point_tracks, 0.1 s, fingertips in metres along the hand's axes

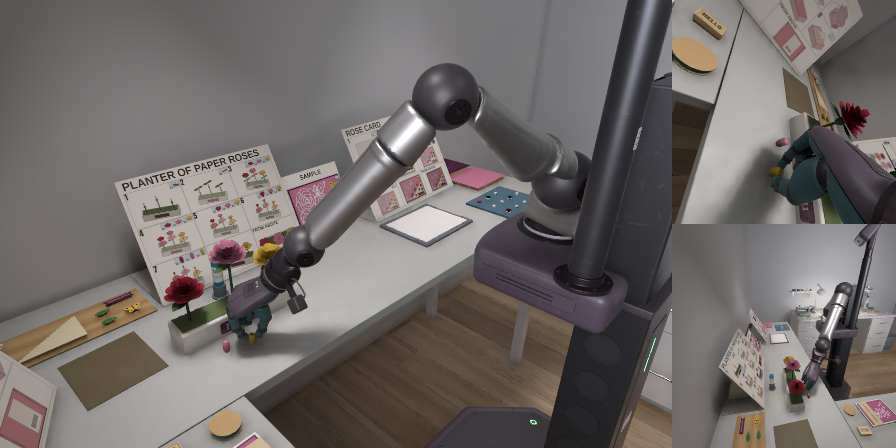R -172 221 963, -3 77 64, -98 11 -18, 4, tips 15 32 124, 16 58 125, 7 43 71, -10 41 63, -22 39 57. Base. Camera 645, -2 -90 -44
0: (244.4, 292.6, 0.886)
1: (255.6, 332.0, 0.965)
2: (243.7, 333.7, 0.961)
3 thumb: (0.015, 0.032, 0.124)
4 index: (0.016, 0.058, 0.125)
5 middle: (0.007, 0.043, 0.071)
6 ring: (-0.010, 0.041, 0.063)
7 little: (-0.022, 0.039, 0.057)
base: (0.000, 0.000, 0.000)

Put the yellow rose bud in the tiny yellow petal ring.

0: (243.8, 288.5, 0.882)
1: (254.3, 328.5, 0.961)
2: (244.0, 330.0, 0.957)
3 thumb: (0.015, 0.035, 0.124)
4 index: (0.016, 0.055, 0.124)
7 little: (-0.021, 0.039, 0.056)
